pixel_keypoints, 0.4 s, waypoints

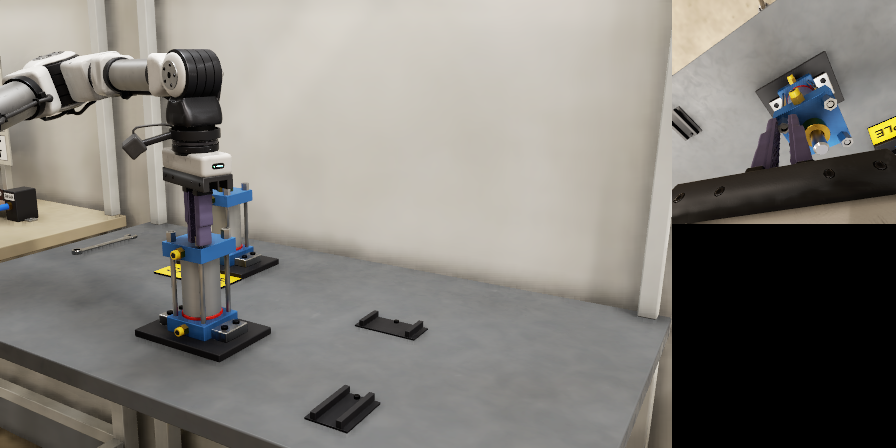R -194 16 978, -1 97 25, -67 -19 72, 12. Base. Camera 430, 0 -97 -25

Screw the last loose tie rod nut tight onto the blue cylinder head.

R360390500361518502367512498 B500500500
